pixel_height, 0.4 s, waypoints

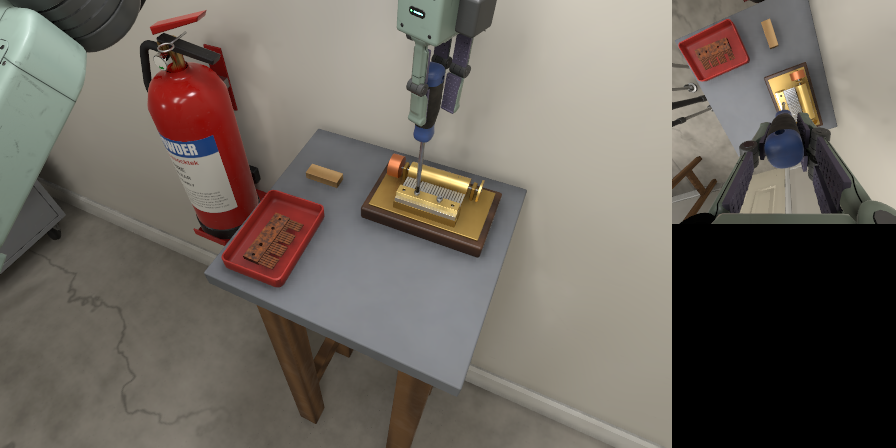R 95 324 440, 0 100 0, 72 0 69, 32. Base. Camera 547, -4 78 62, 100 5 0

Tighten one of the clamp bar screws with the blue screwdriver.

R429102221500548500491
